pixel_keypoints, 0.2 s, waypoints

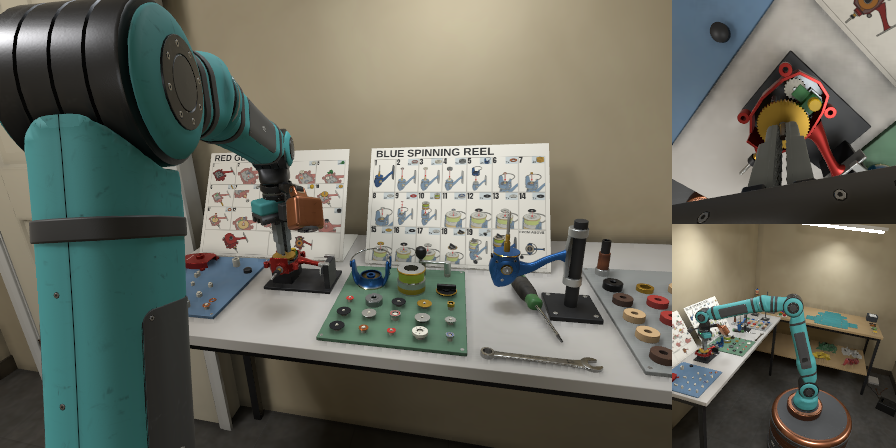R -120 54 929, 7 94 33, 78 -26 56, 6. Base. Camera 430, -7 -94 -33

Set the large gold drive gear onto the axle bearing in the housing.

R441460501444537503451533499 B500500500
